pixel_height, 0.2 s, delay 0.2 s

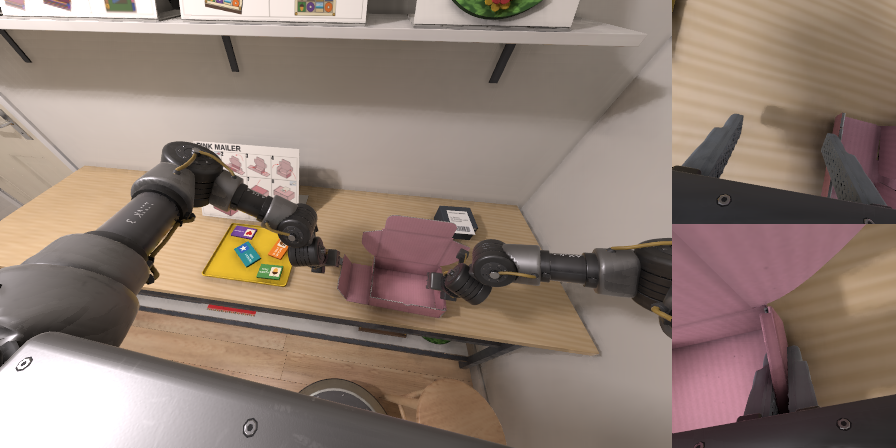R 326 670 332, 10 89 44, 98 -1 -19, 8. L -28 641 399, 21 88 42, 97 -15 -18, 75. Base. Head 11 49. Camera 701, 0 75 66, 100 0 0

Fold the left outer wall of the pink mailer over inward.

R436282032501500501497 L345263060489500447501
